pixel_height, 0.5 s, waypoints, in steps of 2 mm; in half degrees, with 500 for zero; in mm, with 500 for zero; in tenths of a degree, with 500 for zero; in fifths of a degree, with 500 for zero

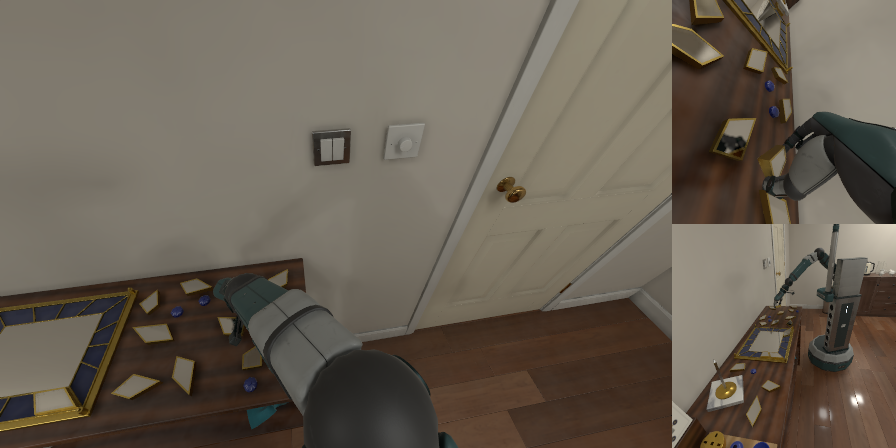R -246 651 358, 14 94 31, -90 0 43, 26, tips 15 18 124, 15 74 125, 6 45 63. Base. Head 57 46. Camera 1514, 0 72 70, 100 0 0

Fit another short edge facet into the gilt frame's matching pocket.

R243297432500500500485t501510498i501489498m500500500 B500500440 E500500
